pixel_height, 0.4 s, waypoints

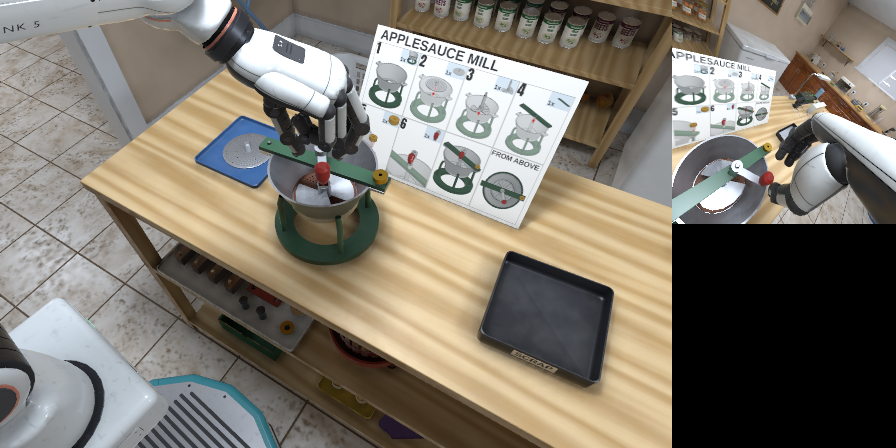R -41 441 494, 5 100 0, 100 -5 -3, 39, tips 21 36 177, 34 97 178, 9 97 178, -14 57 94, -30 55 85. Base. Camera 729, -3 79 61, 100 3 0

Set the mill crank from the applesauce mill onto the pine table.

R320166236500499499501t500500500i500500500m500500500r500500500l500500500 B500500500
